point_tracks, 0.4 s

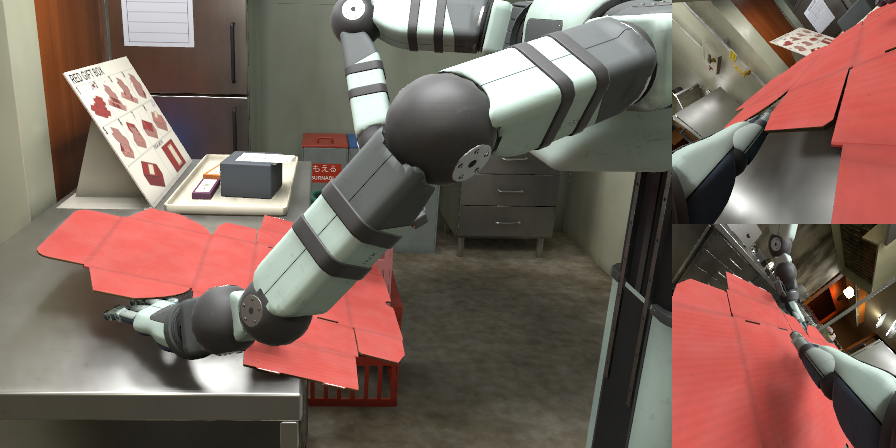R -17 87 997, -23 97 12, -69 -8 -72, 24, tips 46 87 62, 22 119 83, 4 129 86, -15 122 82. L -212 165 825, -24 73 64, 71 58 -40, 24, tips 47 -87 62, 23 -121 81, 4 -127 89, -15 -122 82. Base. Camera 1244, 2 -95 -31
0: (342.0, 203.1, 0.983)
1: (333.6, 280.9, 1.012)
2: (312.9, 280.4, 0.981)
3: (0.046, 0.087, 0.062)
4: (0.022, 0.119, 0.083)
5: (0.004, 0.129, 0.086)
6: (-0.015, 0.122, 0.082)
10: (172.4, 291.1, 0.749)
11: (175.3, 367.5, 0.816)
12: (153.8, 344.2, 0.834)
13: (0.047, -0.087, 0.062)
14: (0.023, -0.121, 0.081)
15: (0.004, -0.127, 0.089)
16: (-0.015, -0.122, 0.082)
base: (0.000, 0.000, 0.000)

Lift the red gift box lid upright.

0: (339.7, 225.0, 0.992)
1: (331.4, 301.5, 1.021)
2: (310.4, 301.4, 0.990)
3: (0.046, 0.087, 0.063)
4: (0.022, 0.121, 0.080)
5: (0.003, 0.129, 0.086)
10: (172.7, 290.7, 0.749)
11: (175.7, 367.3, 0.816)
12: (153.9, 343.7, 0.834)
14: (0.023, -0.122, 0.077)
15: (0.004, -0.129, 0.085)
16: (-0.015, -0.122, 0.081)
